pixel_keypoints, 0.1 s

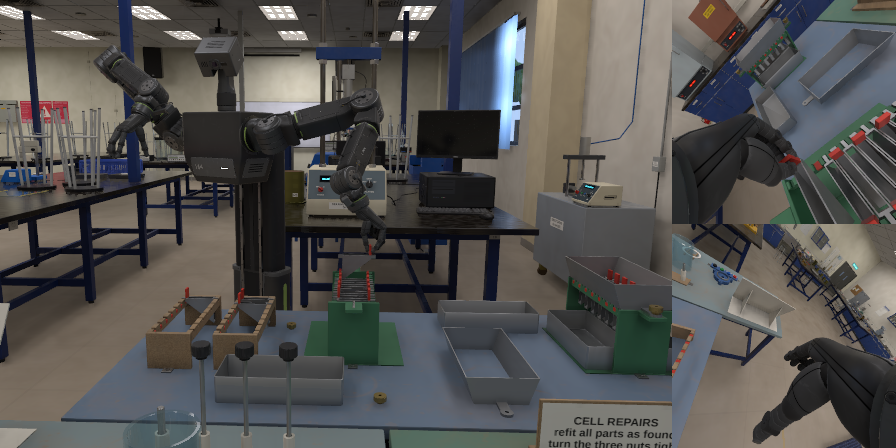R -584 -200 1521, -1 99 17, -54 14 -83, 81, tips 13 -10 103, 18 89 104, 3 90 105, -11 90 102, -24 88 86. L 98 68 1484, -15 97 18, -99 -14 -2, 1, tips 13 -31 104, 20 -45 105, 5 -45 105, -9 -36 47, -18 -35 43. Base. Camera 562, 1 -99 -17

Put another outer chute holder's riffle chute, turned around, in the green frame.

R294331500 L539494501529556500533558501t501485495i497507497m500508496r500500500l500500500 B500500500
